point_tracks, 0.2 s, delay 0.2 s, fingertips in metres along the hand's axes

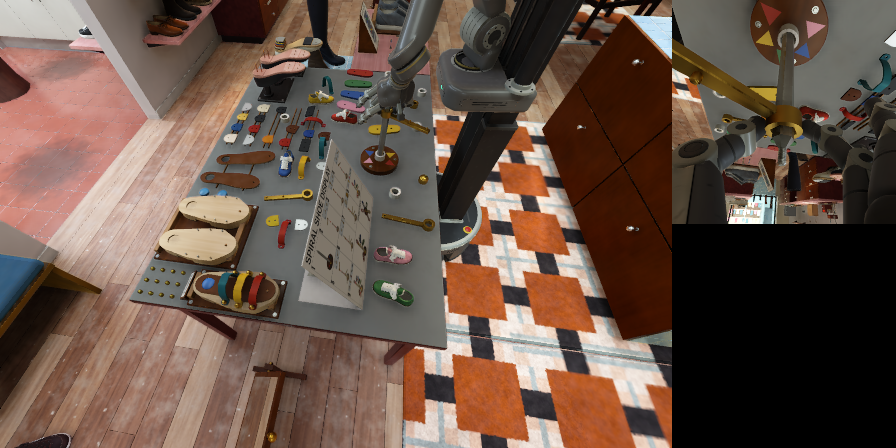R 179 -400 979, -1 7 100, -100 9 -2, 35, tips 0 -31 175, 30 95 177, 0 28 177, -30 94 177. Base. Camera 858, -1 -55 -84
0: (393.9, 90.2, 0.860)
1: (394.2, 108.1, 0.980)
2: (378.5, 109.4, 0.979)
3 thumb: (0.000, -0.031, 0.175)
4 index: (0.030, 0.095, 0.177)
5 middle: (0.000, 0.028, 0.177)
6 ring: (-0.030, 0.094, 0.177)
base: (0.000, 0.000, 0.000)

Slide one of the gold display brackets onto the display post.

0: (389.8, 114.3, 0.931)
1: (388.5, 128.4, 1.051)
2: (377.8, 129.3, 1.050)
3 thumb: (0.000, -0.001, 0.163)
4 index: (0.030, 0.094, 0.177)
5 middle: (0.000, -0.015, 0.157)
